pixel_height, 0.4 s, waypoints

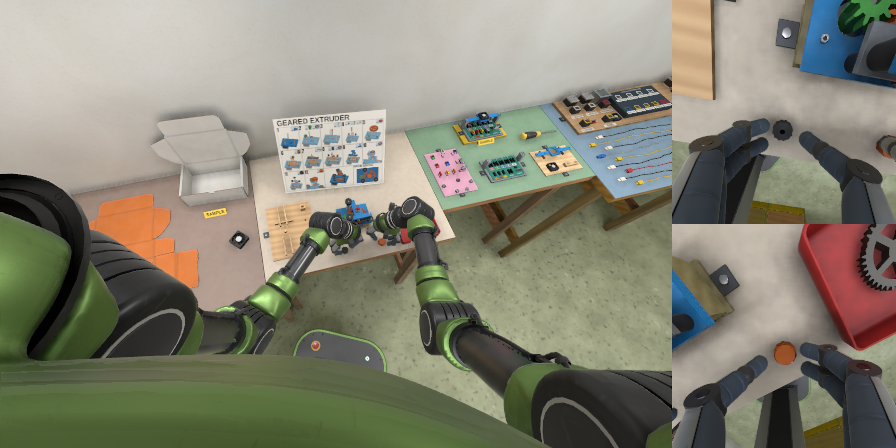R 169 929 405, 1 100 0, 98 -1 -20, 35, tips 0 -27 145, 12 25 146, -12 25 146. L 34 928 372, -2 100 0, 95 2 31, 32, tips 0 25 146, 12 -24 147, -12 -24 147. Base. Head 13 63. Camera 962, 0 89 45, 100 0 0

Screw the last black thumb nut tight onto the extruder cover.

R381239017500500500501t500500500i500500500m500501500 L345248017500500500501t500500500i500500500m500500500 B500500500
